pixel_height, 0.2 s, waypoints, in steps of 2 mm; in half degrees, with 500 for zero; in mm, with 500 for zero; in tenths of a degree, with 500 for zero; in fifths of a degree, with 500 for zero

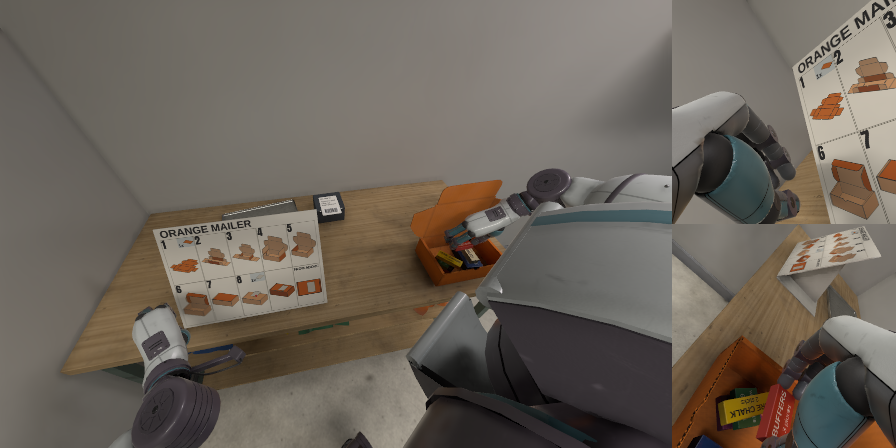R 412 554 473, -4 97 24, -99 -1 -13, 55, tips 21 19 153, 30 96 155, 6 94 154. L -384 541 207, -45 79 41, 58 61 -54, 13, tips 21 -42 153, 30 -75 154, 6 -75 154. Base. Head -42 45. Camera 1523, 0 71 71, 100 0 0

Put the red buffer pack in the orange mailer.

R473240477500503499485t501514498i499488498m500497499 L171324491500500500500t500500500i500500499 B500500500 E501500
